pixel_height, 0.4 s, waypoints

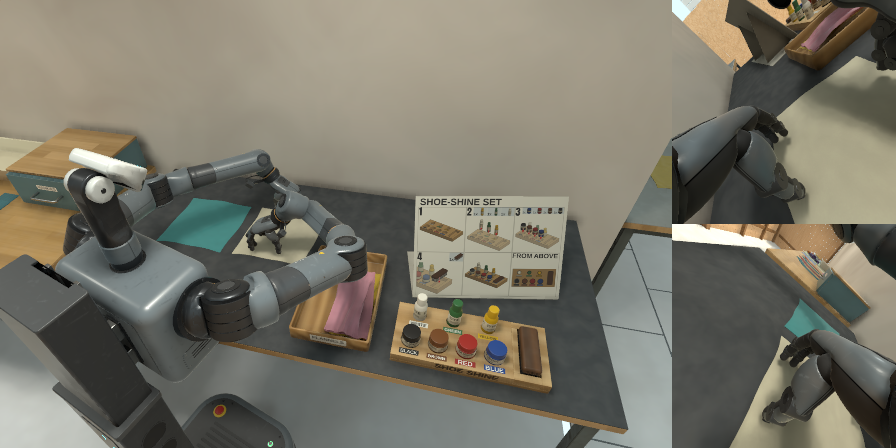R -264 962 993, -2 100 1, -96 -3 28, 73, tips 17 2 124, 28 91 125, 6 92 124, -13 41 67. L -198 964 1180, 2 100 -2, -96 2 28, 73, tips 16 -2 124, 28 -91 125, 6 -92 125, -13 -40 67. Base. Camera 994, -2 66 75, 100 3 0

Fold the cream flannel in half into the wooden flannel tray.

R266248019500500500501t500501500i500500500m500500500r500500500 L291212017500500500501t500500500i500500500m500501500r500500500 B500500500
